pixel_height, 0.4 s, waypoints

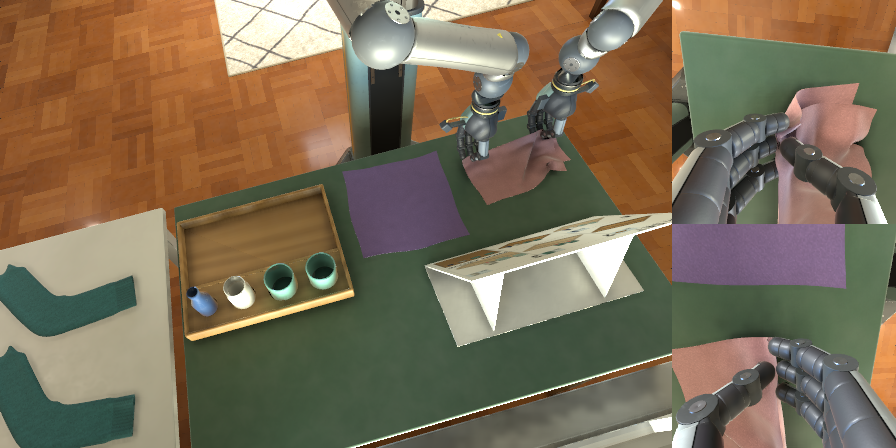R 259 884 697, -1 100 0, -27 0 96, 0, tips 0 -17 144, 23 -3 145, 0 1 147, -23 -2 145. L 445 882 745, 0 100 0, 26 0 -96, 0, tips 0 6 143, 23 -5 145, 0 -11 147, -23 -5 145. Base. Camera 933, -8 87 49, 100 9 0

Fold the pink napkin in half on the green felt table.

R463147021500500500500t500504499i500500500m500495498r500501500 L532128023500500500500t500495498i500500500m500506497r500500500 B500500500
